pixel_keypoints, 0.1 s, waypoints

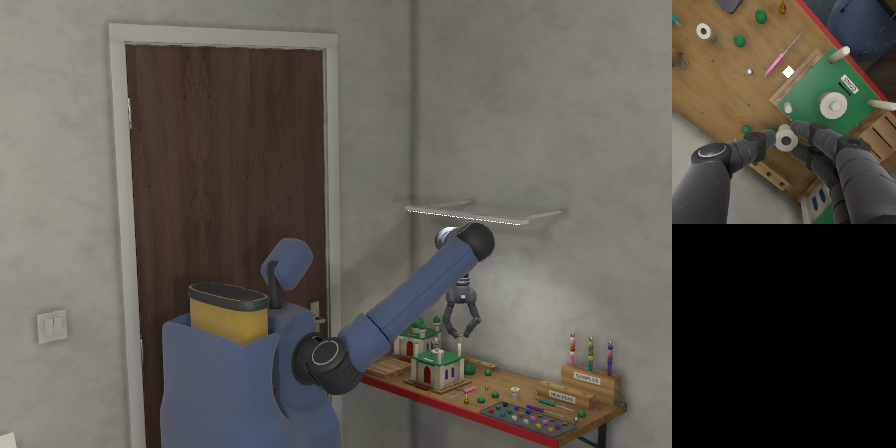R 451 390 3039, 1 99 16, -99 -1 13, 16, tips 0 -20 176, 15 18 178, -15 19 178. Base. Camera 1049, -1 -99 -16

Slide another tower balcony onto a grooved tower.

R623609491626658491619658491t500513495i500489496m500490497 B500500500
